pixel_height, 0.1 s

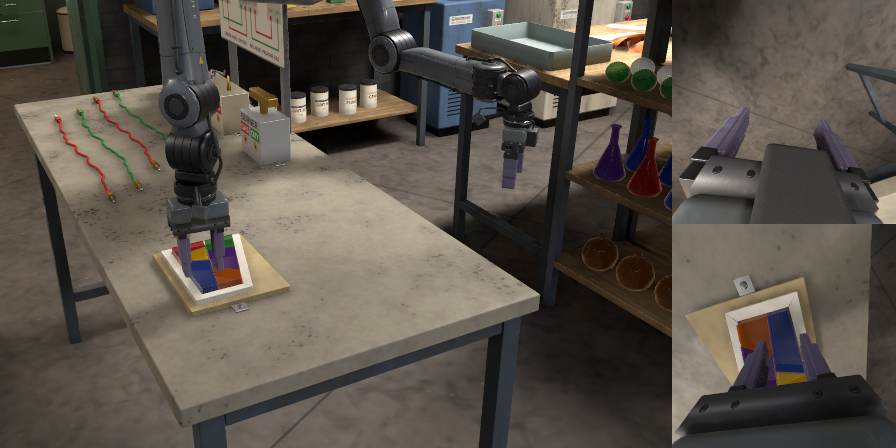R -233 624 1159, 0 100 0, -92 0 -38, 44. L 402 664 1658, 0 100 0, -36 0 -93, 94. Base. Camera 674, 0 43 90, 100 1 0

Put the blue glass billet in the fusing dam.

R201255067500500500540 L512174010 B500500500
